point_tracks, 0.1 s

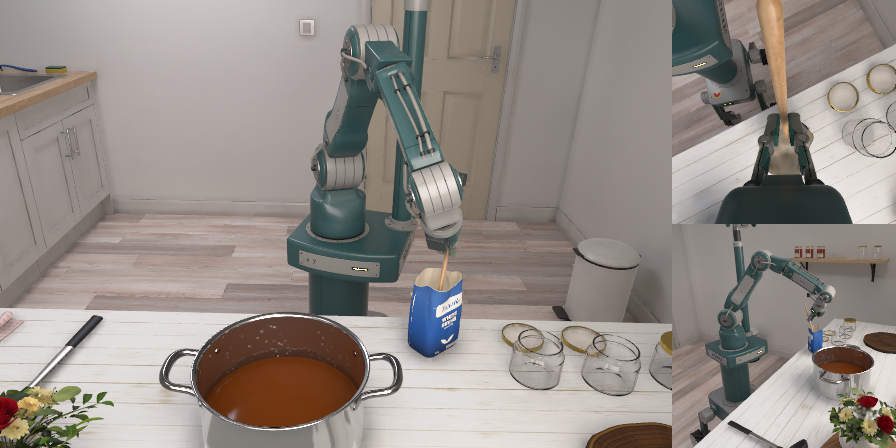R 204 46 997, 26 50 83, 90 19 -39, 9. Base. Camera 647, 1 -91 -42
0: (439.6, 214.7, 0.897)
1: (438.2, 246.3, 1.002)
2: (453.7, 249.6, 0.991)
base: (0.000, 0.000, 0.000)

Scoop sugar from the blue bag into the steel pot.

0: (440.0, 212.3, 0.909)
1: (439.0, 249.5, 1.007)
2: (449.5, 251.8, 0.999)
